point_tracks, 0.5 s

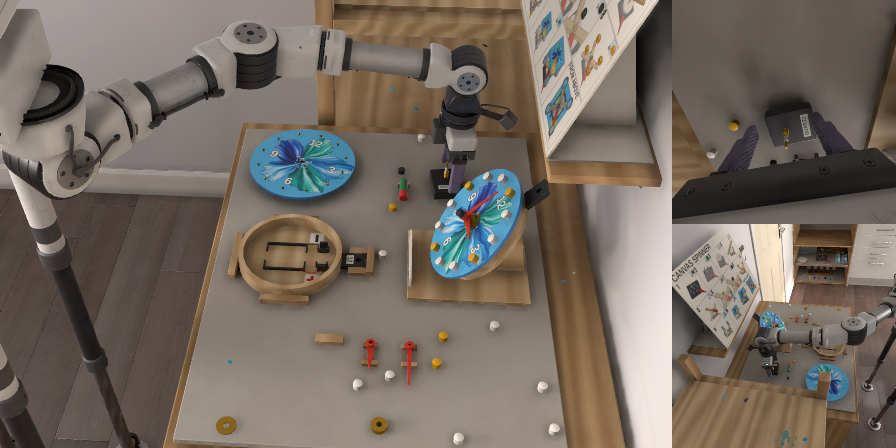R 213 -97 1594, -3 71 70, 6 70 -71, 74. Base. Camera 1089, -1 -72 -70
0: (458.6, 118.6, 1.510)
1: (446.4, 153.9, 1.627)
2: (454.1, 187.5, 1.561)
base: (0.000, 0.000, 0.000)

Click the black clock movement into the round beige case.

0: (457.8, 121.4, 1.514)
1: (447.8, 163.2, 1.618)
2: (452.1, 182.5, 1.580)
